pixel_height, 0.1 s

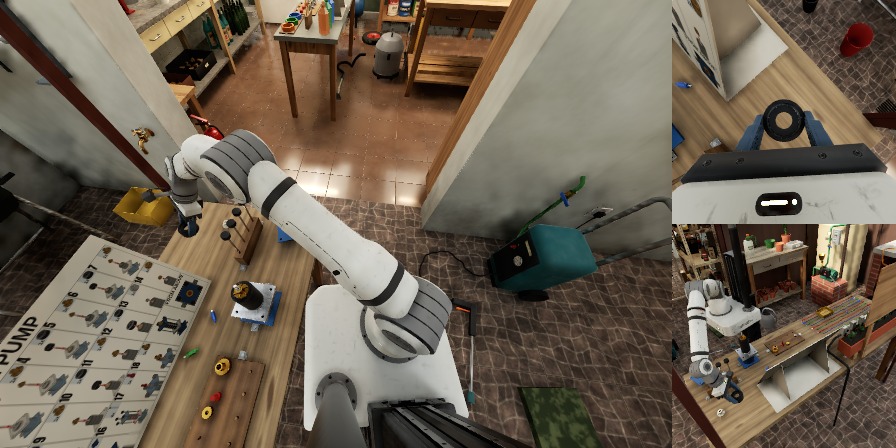R -503 654 387, -33 89 -32, -70 0 71, 56. Base. Camera 788, 0 85 52, 100 0 0

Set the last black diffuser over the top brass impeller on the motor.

R188228157500482500496 B500500500
